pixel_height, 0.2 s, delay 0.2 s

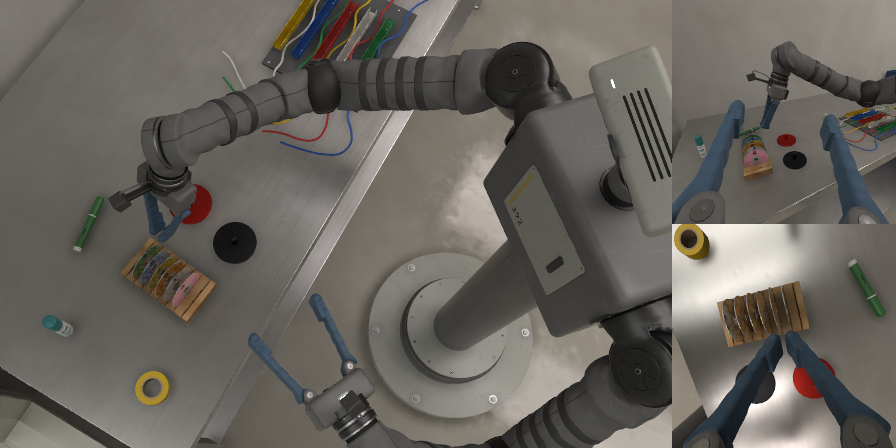R -275 1172 387, -23 93 -28, -77 0 63, 5. L -31 1001 182, -58 -2 81, 79 20 57, 100. Camera 1299, 4 94 33, 100 -4 0

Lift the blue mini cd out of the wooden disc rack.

R154240134500491501502
